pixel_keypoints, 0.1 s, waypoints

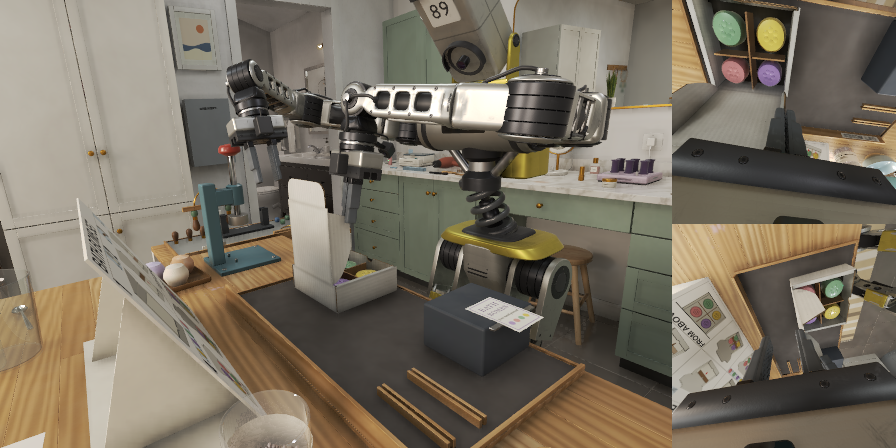R -142 -99 810, 22 97 2, 82 -20 54, 32. L 25 -14 730, -11 98 16, 48 19 -86, 2. Base. Camera 363, -6 -97 -25

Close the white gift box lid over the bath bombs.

R427341458429432457453427459 L519393500514490504510488497
